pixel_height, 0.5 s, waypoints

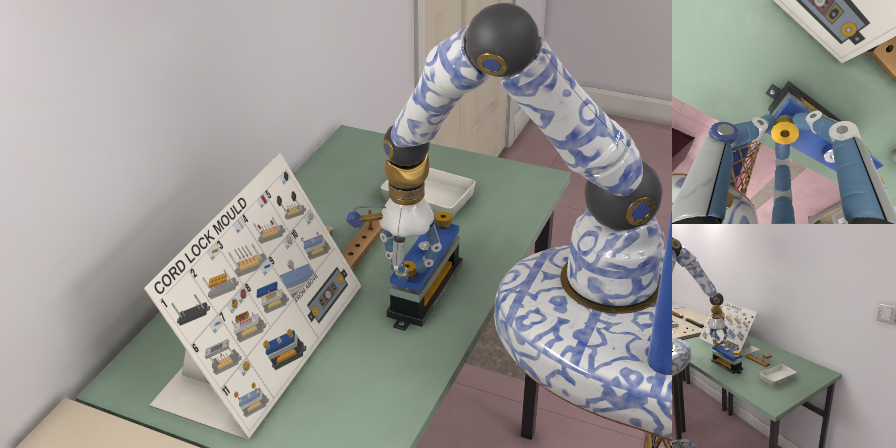R 67 1094 1420, -1 100 0, 36 0 93, 24, tips 0 -19 147, 19 9 146, -19 9 146. Base. Camera 1209, -3 57 82, 100 5 0

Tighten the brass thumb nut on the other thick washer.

R405265115500632500486t500515493i481493490m516496493 B500500500
